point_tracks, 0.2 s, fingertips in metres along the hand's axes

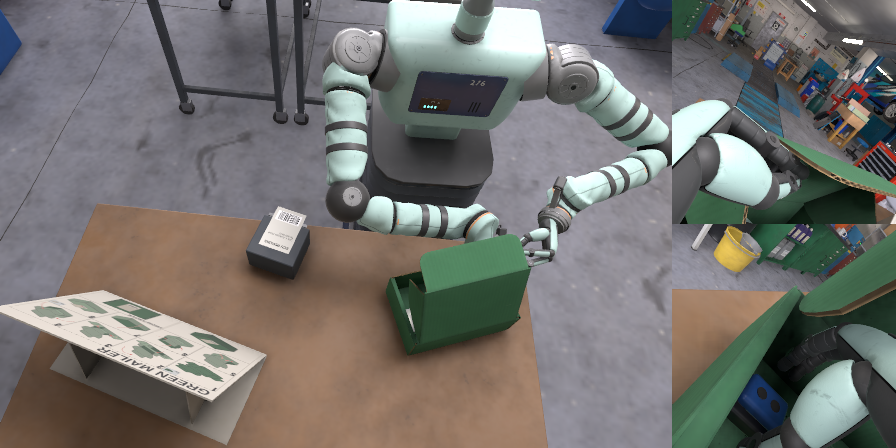R 339 184 1058, -1 63 77, 26 75 -61, 62, tips 13 2 104, 17 76 105, 4 76 105. L 360 58 918, -97 23 -7, -24 -84 49, 0, tips 10 -38 102, 19 -39 104, 3 -43 106. Base. Camera 1023, 4 -51 -86
0: (495.2, 273.9, 0.965)
1: (472.6, 287.5, 1.082)
2: (488.8, 317.5, 1.033)
3 thumb: (0.013, 0.002, 0.104)
4 index: (0.017, 0.076, 0.105)
5 middle: (0.004, 0.076, 0.105)
10: (568.5, 237.6, 0.927)
11: (511.1, 247.4, 0.923)
12: (515.4, 256.0, 0.913)
13 thumb: (0.010, -0.038, 0.102)
14 index: (0.019, -0.039, 0.104)
15 middle: (0.003, -0.043, 0.106)
base: (0.000, 0.000, 0.000)

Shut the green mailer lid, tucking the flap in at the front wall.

0: (495.3, 281.5, 0.970)
1: (471.5, 290.2, 1.090)
2: (486.7, 321.3, 1.046)
5 middle: (0.003, 0.076, 0.105)
10: (568.6, 237.7, 0.927)
11: (511.1, 247.4, 0.923)
12: (515.4, 256.1, 0.913)
13 thumb: (0.011, -0.037, 0.103)
14 index: (0.019, -0.040, 0.105)
15 middle: (0.003, -0.042, 0.105)
